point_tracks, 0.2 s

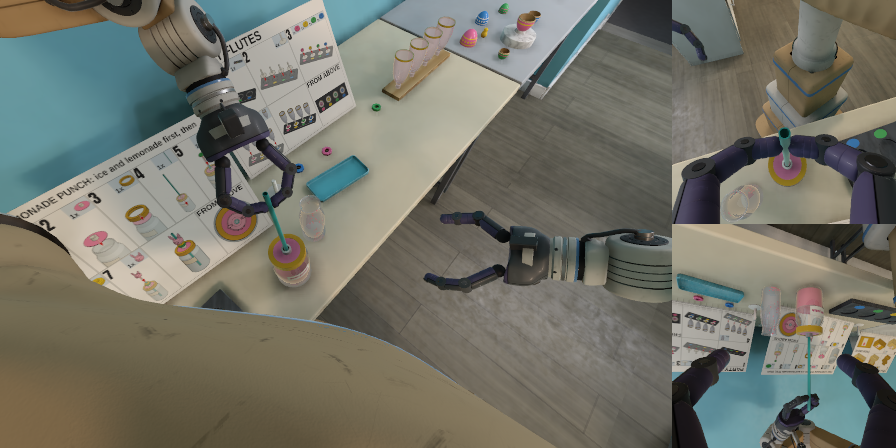R 176 39 491, -80 -5 59, -37 82 -44, 99, tips 0 -58 146, 0 57 146. L -93 -21 432, 39 85 35, -84 48 -26, 3, tips 0 11 130, 0 -8 130. Base. Camera 662, 0 -47 -88
0: (525.1, 254.4, 0.420)
1: (447.2, 217.8, 0.517)
2: (432.2, 278.4, 0.465)
3: (0.000, -0.058, 0.146)
4: (0.000, 0.057, 0.146)
10: (230.2, 130.3, 0.390)
11: (264.7, 212.5, 0.429)
12: (278.8, 205.1, 0.435)
13: (0.000, 0.011, 0.130)
14: (0.000, -0.008, 0.130)
base: (0.000, 0.000, 0.000)

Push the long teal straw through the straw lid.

0: (525.1, 254.5, 0.420)
1: (447.2, 217.8, 0.517)
2: (432.2, 278.7, 0.465)
10: (233.7, 140.1, 0.406)
11: (267.7, 217.9, 0.445)
12: (279.4, 211.6, 0.450)
13: (0.000, 0.008, 0.128)
14: (0.000, -0.004, 0.127)
